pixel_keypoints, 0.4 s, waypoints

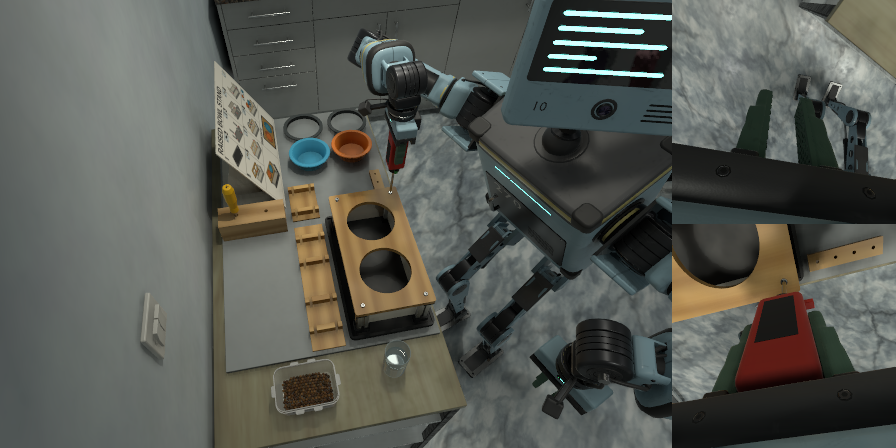R 150 -179 1050, 1 59 81, -17 -79 59, 42. L 385 303 768, 2 59 81, -52 -69 51, 22. Base. Camera 1858, -2 -59 -81

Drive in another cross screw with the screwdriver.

R563335500561405502555383497 L737715500699730500717760500 B500500500
